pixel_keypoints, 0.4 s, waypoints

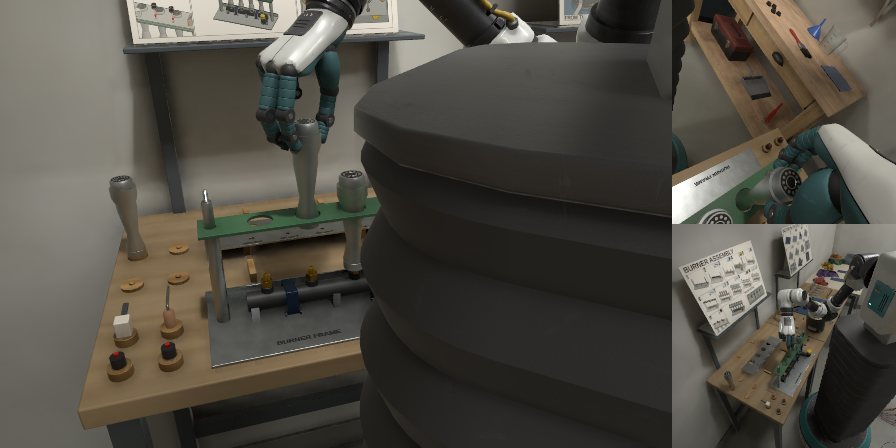R -36 -103 565, 0 90 43, -70 30 -64, 31, tips 15 23 124, 24 69 125, 6 70 125, -10 43 56, -22 41 51. Base. Camera 393, -2 -90 -44

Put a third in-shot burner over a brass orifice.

R466252527481404516458414534t501521495i499490498m500490497r500500500l501499501 B500500500
